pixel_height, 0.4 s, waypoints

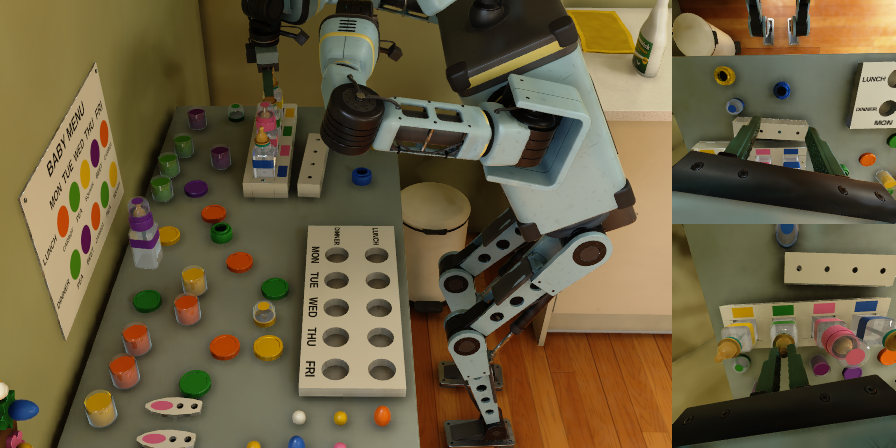R -160 894 1605, 0 100 1, 16 1 -99, 11. L 37 856 1451, 1 100 0, -26 0 -97, 62. Base. Camera 1050, 0 63 78, 100 0 0

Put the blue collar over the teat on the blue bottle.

R267086160501500499515 L353109190500500500500 B500500500
